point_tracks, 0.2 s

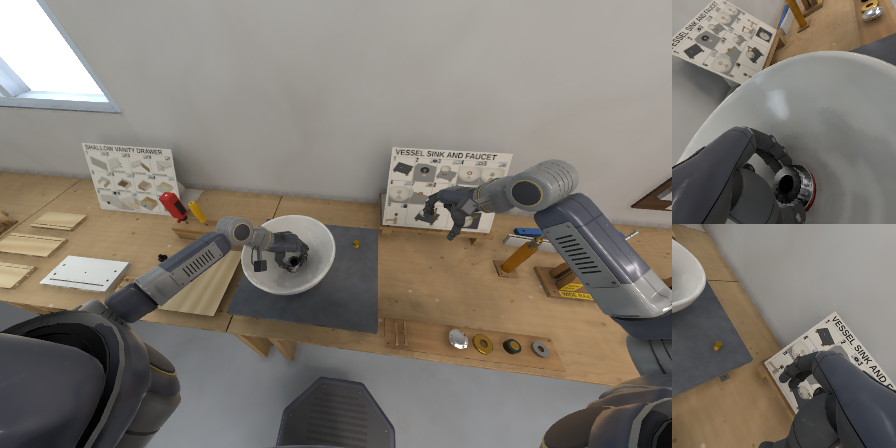R 267 -2 576, 0 65 76, -36 -71 61, 70, tips 15 4 125, 23 89 126, 6 89 125, -10 40 66, -21 39 60. L -139 122 729, 0 65 76, -89 34 -29, 45, tips 15 -17 125, 24 -76 126, 6 -76 125, -10 -40 66, -21 -39 59. Base. Camera 1539, 0 -65 -76
0: (458.5, 186.0, 0.485)
1: (450.7, 235.2, 0.548)
2: (428.1, 210.5, 0.603)
3: (0.015, 0.004, 0.125)
4: (0.023, 0.089, 0.126)
5: (0.006, 0.089, 0.125)
6: (-0.010, 0.040, 0.066)
7: (-0.021, 0.039, 0.060)
10: (286.0, 238.4, 0.638)
11: (282.7, 264.4, 0.720)
12: (301.6, 256.6, 0.739)
13: (0.015, -0.017, 0.125)
14: (0.024, -0.076, 0.126)
15: (0.006, -0.076, 0.125)
16: (-0.010, -0.040, 0.066)
17: (-0.021, -0.039, 0.059)
base: (0.000, 0.000, 0.000)

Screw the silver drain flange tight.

0: (458.5, 186.0, 0.484)
1: (450.6, 235.2, 0.548)
2: (428.1, 210.5, 0.603)
10: (286.1, 238.3, 0.638)
11: (284.0, 263.7, 0.721)
12: (300.3, 257.2, 0.737)
13: (0.015, -0.021, 0.125)
14: (0.024, -0.070, 0.126)
15: (0.006, -0.071, 0.125)
16: (-0.010, -0.041, 0.066)
